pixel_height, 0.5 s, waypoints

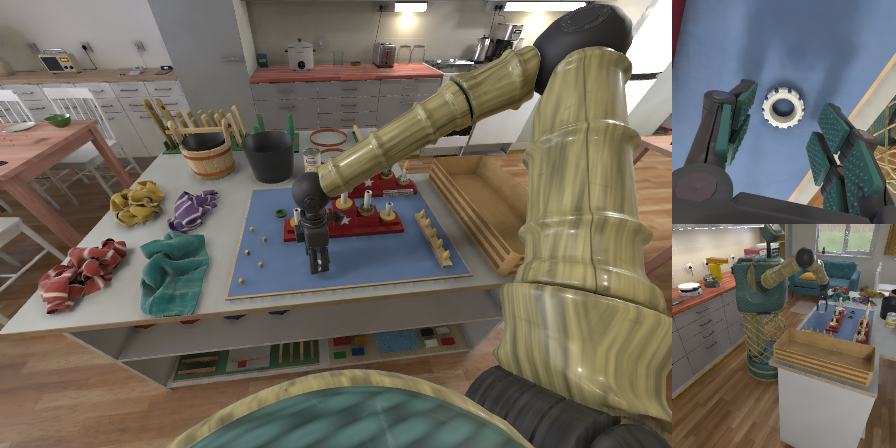R -54 537 433, -1 100 1, 27 1 -96, 58. Base. Head -20 43. Camera 592, 0 68 73, 100 0 0

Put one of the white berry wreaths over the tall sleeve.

R317263029 B500500500
